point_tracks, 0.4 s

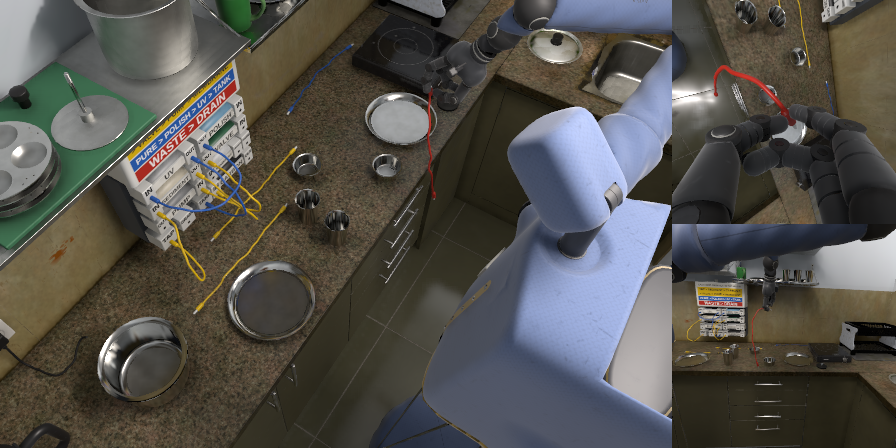R 261 -349 1513, -44 30 85, -53 -85 2, 0, tips 0 -6 169, 15 15 176, -15 -25 119. Base. Camera 1502, 0 -55 -83
0: (463.3, 65.6, 1.412)
1: (436.7, 93.0, 1.513)
2: (432.6, 86.6, 1.514)
3: (0.000, -0.006, 0.169)
4: (0.015, 0.015, 0.176)
5: (-0.015, -0.025, 0.119)
base: (0.000, 0.000, 0.000)

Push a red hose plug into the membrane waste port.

0: (433.0, 79.8, 1.396)
1: (403.6, 107.7, 1.488)
2: (399.3, 101.2, 1.487)
3: (0.000, 0.008, 0.160)
4: (0.015, -0.007, 0.167)
